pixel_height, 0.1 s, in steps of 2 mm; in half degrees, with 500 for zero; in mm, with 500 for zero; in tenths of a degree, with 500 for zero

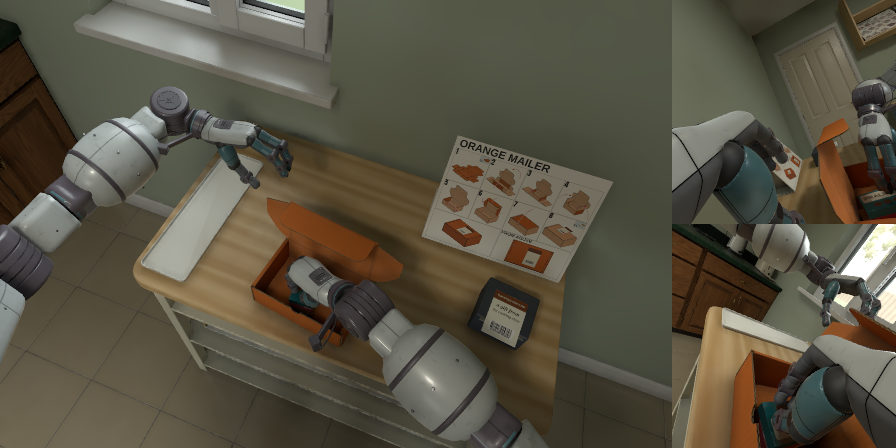R -24 931 454, -16 96 21, -57 -26 78, 6, tips 21 45 153, 30 71 155, 6 72 154. L -109 796 676, 59 75 -31, -77 63 7, 69, tips 21 -13 153, 30 -103 155, 5 -103 155. Base. Camera 1823, 5 82 57, 100 -6 0

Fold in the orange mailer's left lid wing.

R301293440500500500516t498484503i500501499m500500500 L267174513500500500500t500500500i500500500m500500500 B500500500
